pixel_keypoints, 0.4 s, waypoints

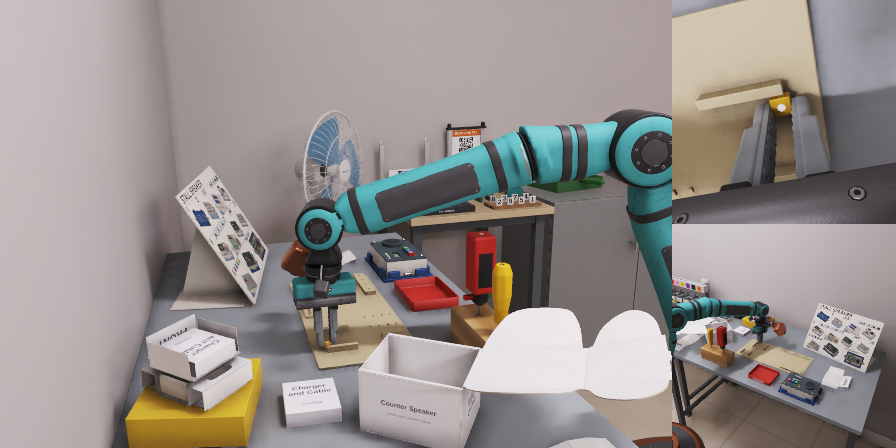R -18 216 1093, 4 96 26, -98 9 -20, 13. Camera 515, -4 -97 -26

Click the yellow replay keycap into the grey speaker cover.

R497517527504604525494605528
